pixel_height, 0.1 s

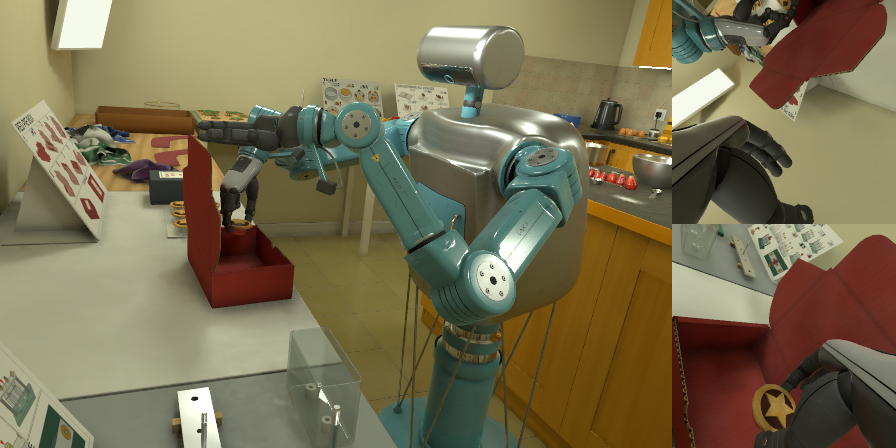R -170 347 997, 0 100 1, -49 1 -87, 30, tips 14 15 124, 15 75 125, 6 44 64. L -174 128 757, -91 0 -41, 40 -14 -90, 45, tips 15 -17 124, 21 -77 125, 4 -77 125. Base. Camera 458, 3 31 95, 100 -10 0

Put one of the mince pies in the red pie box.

R234230111499488501485t501505500i500494499m500500500 L210133330500500500501t500500500i500500500m500500500 B500500500
